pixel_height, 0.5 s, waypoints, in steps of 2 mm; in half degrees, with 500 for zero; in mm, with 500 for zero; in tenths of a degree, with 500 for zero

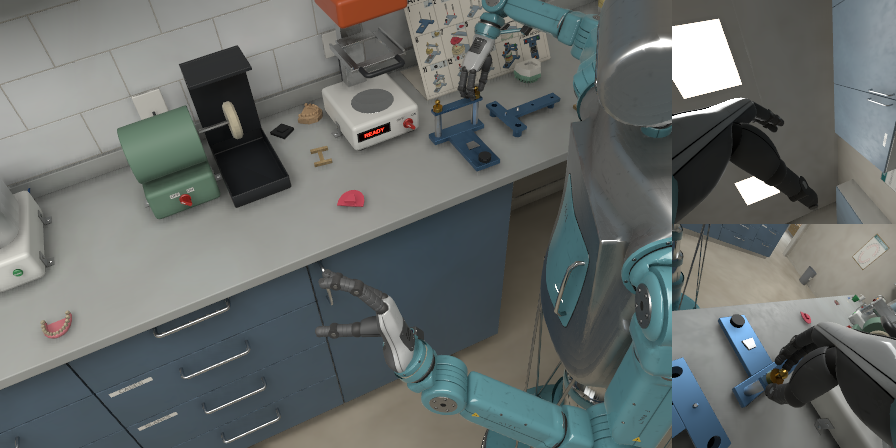R 246 876 1310, -1 100 -1, -72 -1 -70, 30, tips 15 25 124, 23 69 125, 7 69 125. L -107 662 494, -96 -22 19, -24 97 -6, 96, tips 15 12 123, 21 -106 124, 4 -106 125. Base. Camera 1899, -10 71 70, 99 14 0

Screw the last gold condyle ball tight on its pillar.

R474090511501499499491t500505500i500496500m500495500 B500500500
